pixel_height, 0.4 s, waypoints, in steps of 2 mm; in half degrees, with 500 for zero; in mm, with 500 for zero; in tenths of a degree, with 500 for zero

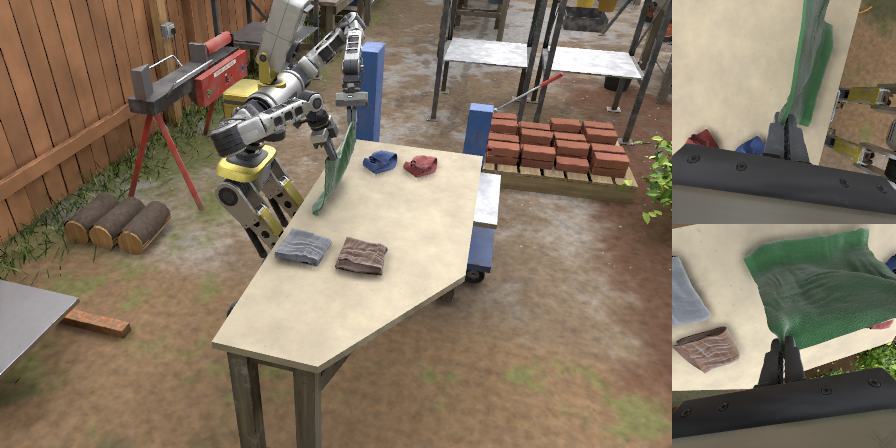R -1 805 1592, 34 93 12, 21 -20 96, 4. L 68 809 1835, 3 92 -40, -96 14 26, 3. Base. Camera 1803, 1 56 83, 100 -1 0

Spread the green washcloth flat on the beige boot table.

R346167480498501498499 L363137478501500505501
